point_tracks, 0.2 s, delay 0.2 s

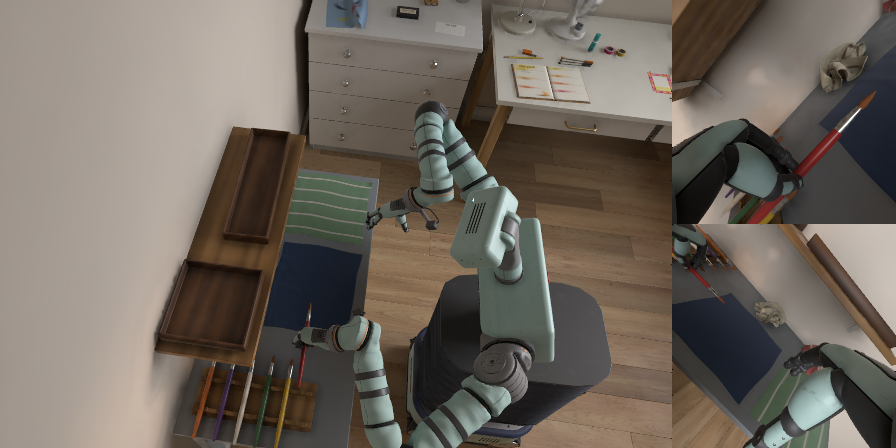R 139 9 1343, -3 55 83, -99 -12 4, 81, tips 13 -10 103, 18 89 104, 3 90 105. L -80 309 1286, -30 50 81, 95 27 18, 4, tips 13 -29 105, 17 -46 105, 4 -46 106. Base. Camera 2111, 4 -55 -83
0: (392.5, 200.0, 1.243)
1: (405.3, 228.5, 1.341)
2: (368.1, 224.2, 1.345)
3: (0.013, -0.010, 0.103)
4: (0.018, 0.089, 0.104)
5: (0.003, 0.090, 0.105)
10: (316.2, 327.3, 1.188)
11: (308.2, 343.7, 1.288)
12: (299.4, 341.6, 1.283)
13: (0.013, -0.029, 0.105)
14: (0.017, -0.046, 0.105)
15: (0.004, -0.046, 0.106)
base: (0.000, 0.000, 0.000)

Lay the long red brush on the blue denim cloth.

0: (392.5, 200.0, 1.243)
1: (405.3, 228.5, 1.341)
2: (368.1, 224.1, 1.345)
10: (316.3, 295.3, 1.236)
11: (307.9, 313.2, 1.336)
12: (300.8, 311.4, 1.332)
13: (0.015, -0.045, 0.099)
14: (0.017, -0.036, 0.102)
15: (0.004, -0.040, 0.103)
base: (0.000, 0.000, -0.001)
